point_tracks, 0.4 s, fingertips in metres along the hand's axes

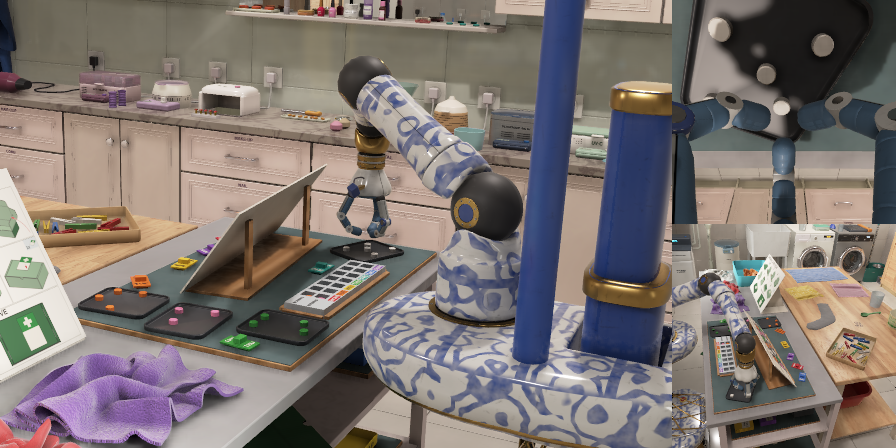R 67 25 2076, -4 97 24, -58 -22 78, 23, tips 0 -19 132, 17 10 132, -17 10 133. Base. Camera 608, 4 -96 -26
0: (369.2, 179.7, 2.047)
1: (372.6, 236.8, 2.059)
2: (360.3, 232.2, 2.093)
3 thumb: (0.000, -0.019, 0.132)
4 index: (0.017, 0.010, 0.132)
5 middle: (-0.017, 0.010, 0.133)
base: (0.000, 0.000, 0.000)

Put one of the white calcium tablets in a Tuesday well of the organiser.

0: (369.4, 182.7, 2.047)
1: (372.6, 239.8, 2.060)
2: (360.5, 235.0, 2.093)
4 index: (0.017, 0.009, 0.132)
